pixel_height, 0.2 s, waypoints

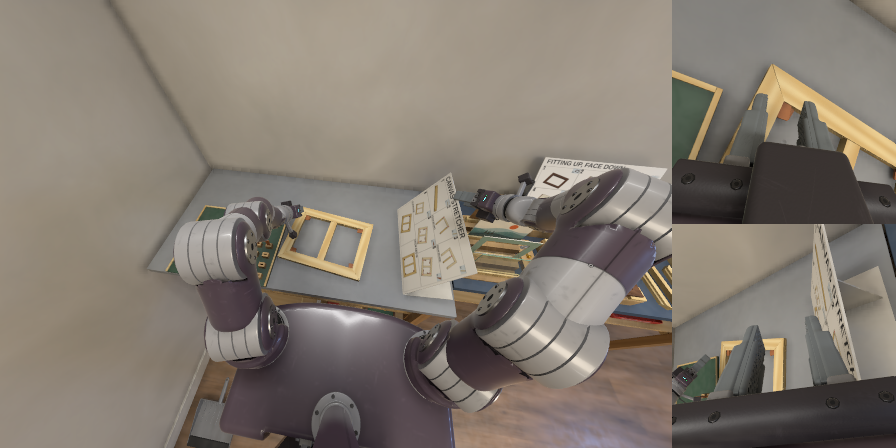R 400 538 457, -28 62 74, 86 50 -9, 40. L -172 782 602, 19 70 69, 97 -26 0, 31. Base. Camera 885, 0 83 56, 100 0 0

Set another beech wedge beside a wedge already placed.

R463198347500500500500 L293213102494472474500 B500500500
